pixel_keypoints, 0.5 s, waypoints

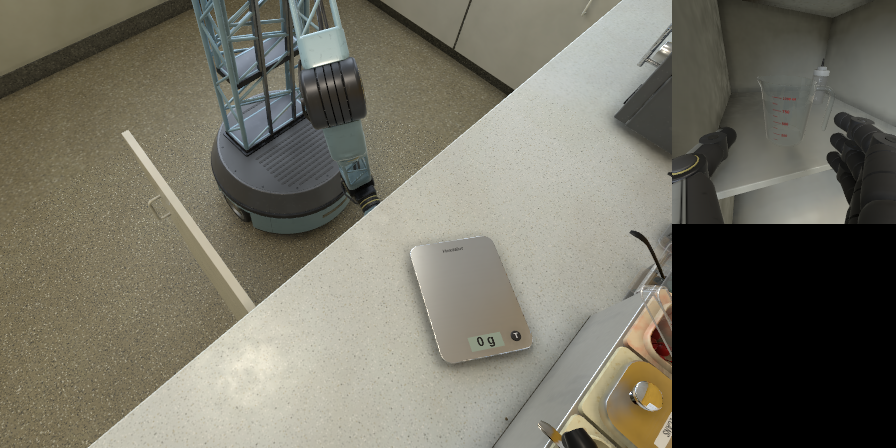R 183 107 1171, 43 86 -28, -89 36 -26, 128, tips 0 -77 176, 30 74 178, 0 74 178, -30 74 178. Camera 1157, 5 -48 -88

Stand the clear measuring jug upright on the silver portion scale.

R563554471606599468559630469t500500500i500500500m500500500r500500500
